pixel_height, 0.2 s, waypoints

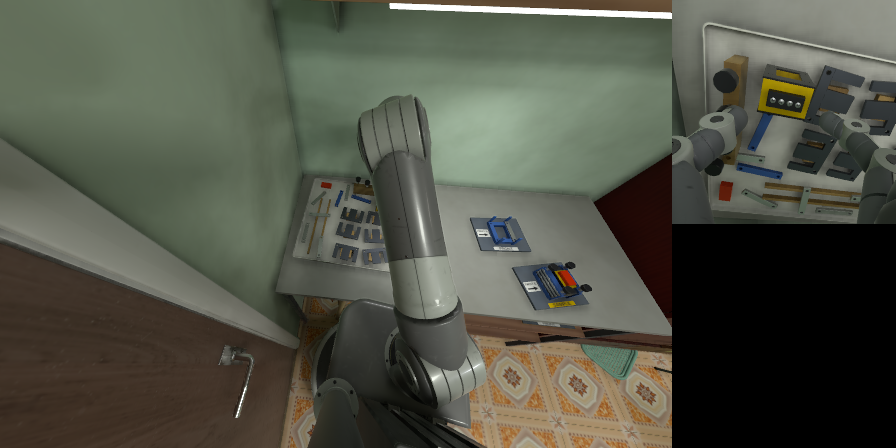R 205 710 617, 0 100 -2, -2 -2 -100, 69, tips 0 -47 176, 30 125 157, 0 45 178, -30 125 157. Base. Camera 836, 0 85 53, 100 0 0

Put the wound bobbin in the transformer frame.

R384188123500500500501t500500500i500501500m500500500r500501500 B500500500
